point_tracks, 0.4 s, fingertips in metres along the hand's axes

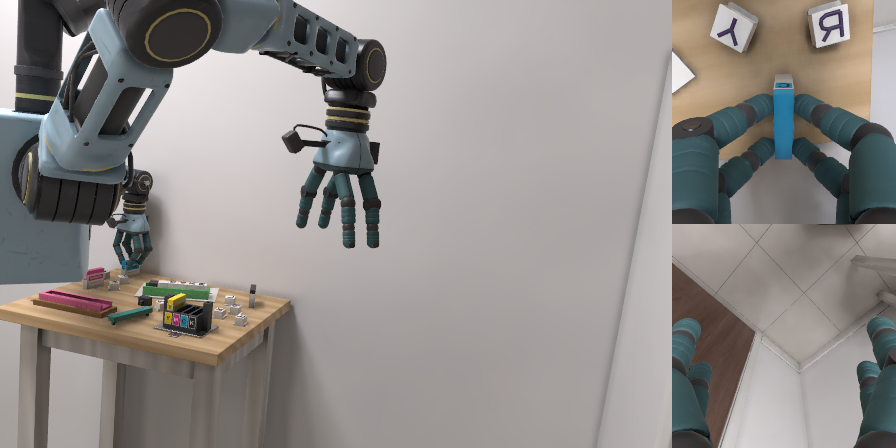R 0 6 836, -11 98 15, -51 -19 84, 112, tips 19 -66 131, 19 66 131, -19 66 131, -19 -66 131. L -571 100 1690, -11 98 16, -89 -17 43, 11, tips 19 13 131, 19 -14 131, -19 -14 131, -19 13 131. Base. Camera 1269, 11 -98 -15
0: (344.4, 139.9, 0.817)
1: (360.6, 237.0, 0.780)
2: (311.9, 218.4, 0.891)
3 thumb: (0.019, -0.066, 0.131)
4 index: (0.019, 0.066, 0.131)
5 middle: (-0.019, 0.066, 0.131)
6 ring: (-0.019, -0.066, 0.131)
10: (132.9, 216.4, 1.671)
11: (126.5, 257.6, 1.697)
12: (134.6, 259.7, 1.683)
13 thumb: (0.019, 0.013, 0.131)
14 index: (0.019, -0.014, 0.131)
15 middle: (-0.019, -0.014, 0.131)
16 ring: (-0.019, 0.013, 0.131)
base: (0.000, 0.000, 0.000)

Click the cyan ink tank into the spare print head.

0: (344.3, 139.9, 0.817)
1: (360.5, 237.1, 0.780)
2: (311.9, 218.4, 0.891)
10: (133.3, 211.4, 1.669)
11: (128.2, 253.1, 1.692)
12: (133.5, 254.5, 1.683)
13 thumb: (0.019, 0.002, 0.125)
14 index: (0.019, 0.005, 0.122)
15 middle: (-0.019, 0.004, 0.122)
16 ring: (-0.019, -0.004, 0.122)
